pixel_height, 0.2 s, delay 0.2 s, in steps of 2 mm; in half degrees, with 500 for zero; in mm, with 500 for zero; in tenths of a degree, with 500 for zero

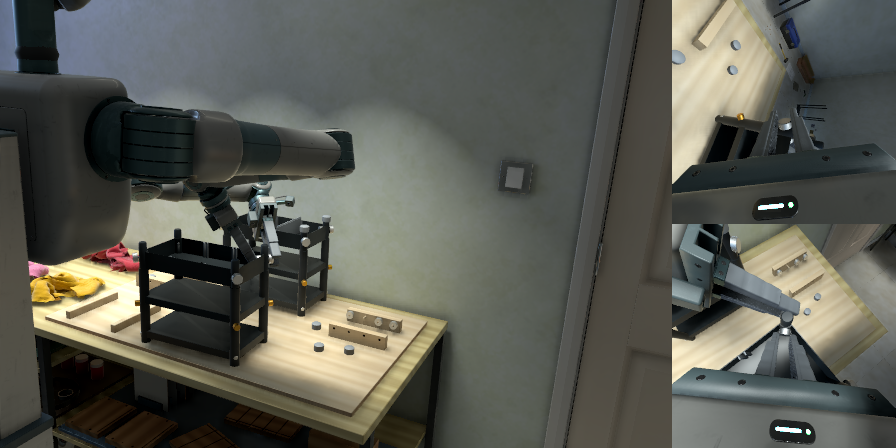R -192 484 1418, 46 87 20, 36 2 -93, 19. L -135 485 1442, 29 53 -80, 18 -85 -49, 23. Base. Camera 1511, 1 26 97, 100 -5 0

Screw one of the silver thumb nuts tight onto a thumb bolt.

R251258514523500508491 L273257513500501500477 B500500500
